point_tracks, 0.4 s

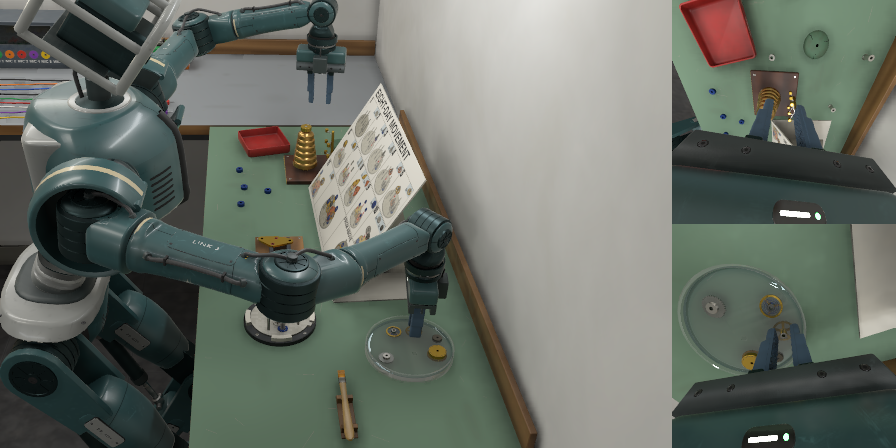R 142 183 1405, -5 83 56, 3 -56 83, 18. L -38 -299 1844, -5 84 54, 100 8 -3, 30. Base. Camera 935, 5 -84 -55
0: (421.8, 271.8, 1.338)
1: (414.7, 331.9, 1.389)
2: (413.5, 317.7, 1.421)
10: (320.8, 47.6, 1.779)
11: (329.4, 97.1, 1.843)
12: (308.5, 95.6, 1.845)
base: (0.000, 0.000, 0.000)

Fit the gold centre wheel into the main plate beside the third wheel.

0: (421.8, 271.7, 1.338)
1: (414.4, 328.3, 1.396)
2: (413.8, 320.9, 1.413)
